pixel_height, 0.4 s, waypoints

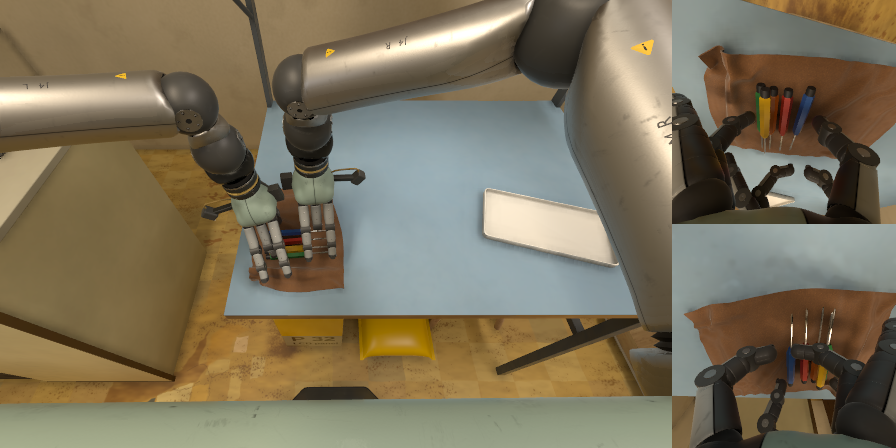R -42 527 386, 0 100 -1, 13 -1 -99, 14, tips 0 -17 129, 23 102 129, 0 15 131, -23 103 129. L -123 534 344, 22 98 -3, -14 6 99, 66, tips 0 43 145, 23 -101 131, 0 -41 147, -23 -102 129. Base. Camera 575, 0 82 57, 100 0 0

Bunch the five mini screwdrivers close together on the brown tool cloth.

R313220040499504499499t500500500i500501500m500500500r500500500 L272235041503500498499t500499500i500498499m500500500r500500500 B500500500
